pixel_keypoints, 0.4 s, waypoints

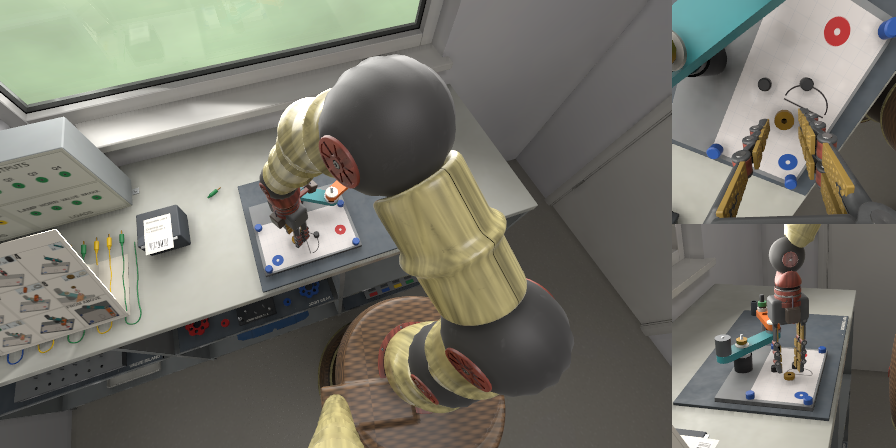R -119 29 884, 0 44 90, 75 60 -29, 39. Camera 875, 0 -44 -90

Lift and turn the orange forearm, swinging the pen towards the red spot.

R449453382447477401466502393
